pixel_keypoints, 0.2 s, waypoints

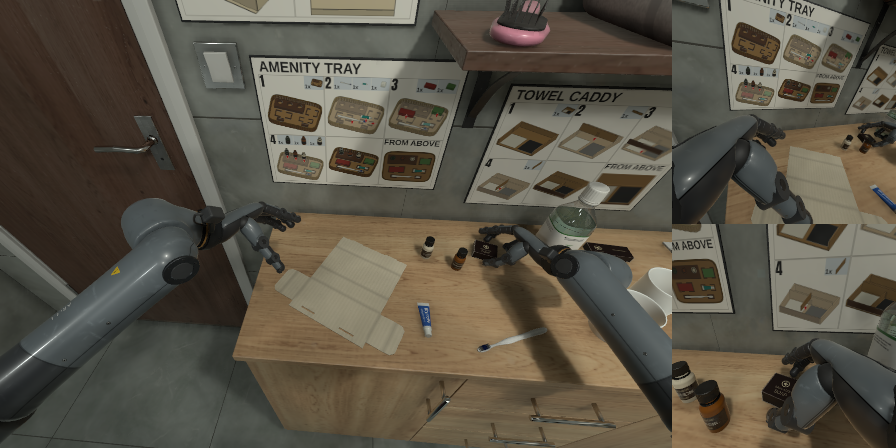R 377 67 728, -58 35 73, 25 -78 57, 66, tips 17 15 123, 29 103 124, 6 92 124, -13 38 59. L -98 34 569, 70 55 45, -10 70 -71, 96, tips 17 13 122, 29 -106 123, 6 -107 125, -18 -107 121. Base. Camera 1387, 0 -71 -71

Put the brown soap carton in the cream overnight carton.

R703515500651557507649522494t500514500i500500500m500493502r500500500 L397471500443560501455493500t500500500i500500500m500500500 B500500499
